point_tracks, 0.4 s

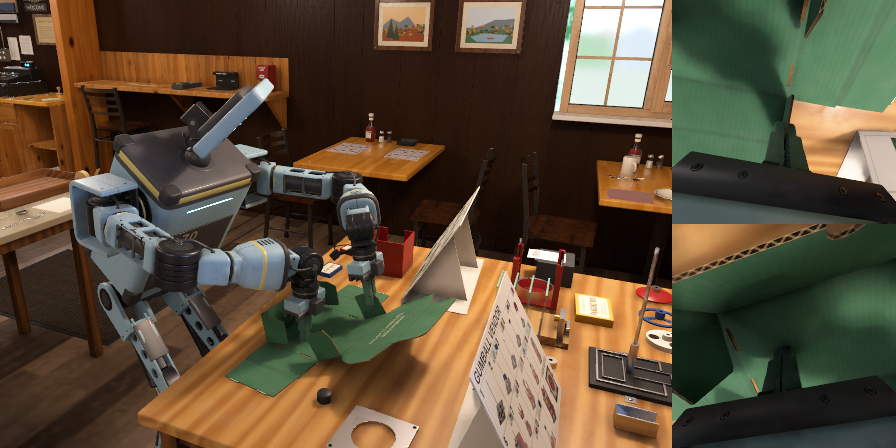R -80 287 1393, -2 94 34, 57 -27 78, 0. L 95 206 1465, 16 96 23, 56 -28 78, 4. Base. Camera 759, 1 -94 -34
0: (304.1, 292.7, 1.351)
1: (301.6, 336.1, 1.385)
2: (306.3, 332.7, 1.400)
10: (363.8, 257.0, 1.437)
11: (372.4, 297.2, 1.474)
12: (367.9, 300.6, 1.456)
base: (0.000, 0.000, 0.000)

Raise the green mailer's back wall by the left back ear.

0: (304.5, 298.4, 1.353)
1: (301.3, 342.1, 1.384)
2: (307.3, 337.9, 1.403)
10: (347.0, 258.2, 1.468)
11: (358.7, 298.0, 1.498)
12: (354.0, 301.2, 1.480)
